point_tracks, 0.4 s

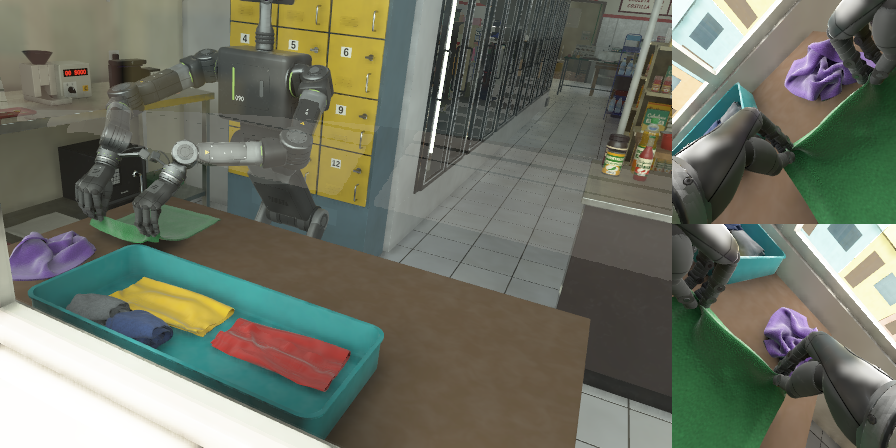R -649 -24 1481, -10 94 33, -24 30 -92, 0, tips 16 37 125, 22 51 126, 6 51 126, -13 47 122, -28 49 109. L -497 16 1422, -12 94 33, 57 -21 80, 1, tips 16 -36 125, 21 -51 126, 5 -53 125, -12 -47 122, -27 -49 109. Base. Camera 1463, 9 -92 -38
0: (96.9, 172.0, 1.441)
1: (101.1, 213.3, 1.490)
2: (96.4, 215.4, 1.472)
3: (0.016, 0.037, 0.125)
4: (0.022, 0.051, 0.126)
5: (0.006, 0.051, 0.126)
6: (-0.013, 0.047, 0.122)
7: (-0.028, 0.049, 0.109)
10: (147.0, 185.4, 1.382)
11: (150.1, 228.2, 1.430)
12: (143.2, 229.9, 1.413)
13: (0.016, -0.036, 0.125)
14: (0.021, -0.051, 0.126)
15: (0.005, -0.053, 0.125)
16: (-0.012, -0.047, 0.122)
17: (-0.027, -0.049, 0.109)
base: (0.000, 0.000, 0.000)

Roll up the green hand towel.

0: (101.7, 152.6, 1.427)
1: (103.9, 195.5, 1.471)
2: (99.1, 197.0, 1.452)
3: (0.020, 0.075, 0.105)
4: (0.019, 0.030, 0.116)
5: (0.005, 0.041, 0.120)
6: (-0.013, 0.048, 0.122)
7: (-0.027, 0.050, 0.109)
10: (151.1, 165.8, 1.364)
11: (152.4, 210.4, 1.407)
12: (145.9, 211.5, 1.391)
13: (0.019, -0.074, 0.105)
14: (0.019, -0.030, 0.116)
15: (0.005, -0.043, 0.120)
16: (-0.012, -0.048, 0.122)
17: (-0.028, -0.048, 0.109)
